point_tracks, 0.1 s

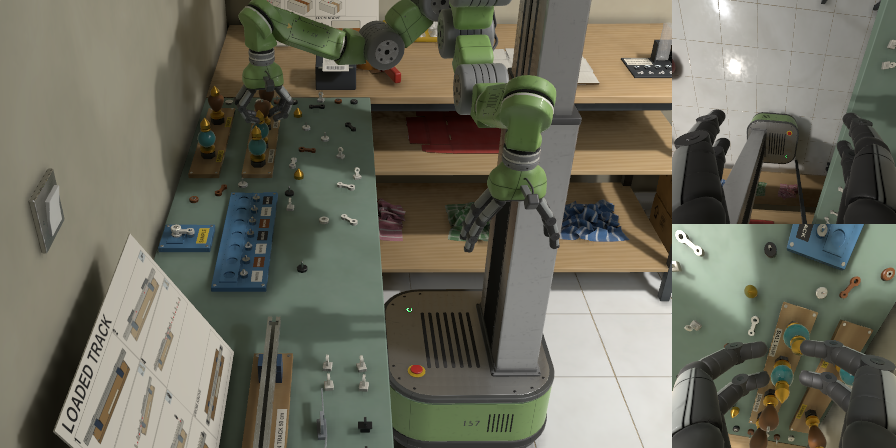R -172 -251 1968, -1 83 55, -95 16 -26, 32, tips 18 -24 131, 18 24 131, -18 24 130, -18 -24 130. L 300 23 1413, 0 83 56, -100 4 -5, 126, tips 18 74 147, 18 -74 147, -18 -74 147, -18 74 147. Base. Camera 1016, -1 -83 -56
0: (261.5, 72.2, 1.902)
1: (274.1, 117.4, 1.974)
2: (253.2, 120.2, 1.961)
3: (0.018, -0.024, 0.131)
4: (0.018, 0.024, 0.131)
5: (-0.018, 0.024, 0.130)
6: (-0.018, -0.024, 0.130)
10: (516.8, 176.7, 1.347)
11: (466.7, 238.3, 1.410)
12: (550.1, 234.9, 1.417)
13: (0.018, 0.074, 0.147)
14: (0.018, -0.074, 0.147)
15: (-0.018, -0.074, 0.147)
16: (-0.018, 0.074, 0.147)
base: (0.000, 0.000, 0.000)

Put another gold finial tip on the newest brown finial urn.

0: (265.4, 73.9, 1.895)
1: (276.7, 117.9, 1.973)
2: (258.4, 123.6, 1.948)
3: (0.018, -0.023, 0.130)
4: (0.018, 0.024, 0.130)
10: (516.7, 176.7, 1.347)
11: (466.7, 238.3, 1.410)
12: (550.0, 234.8, 1.417)
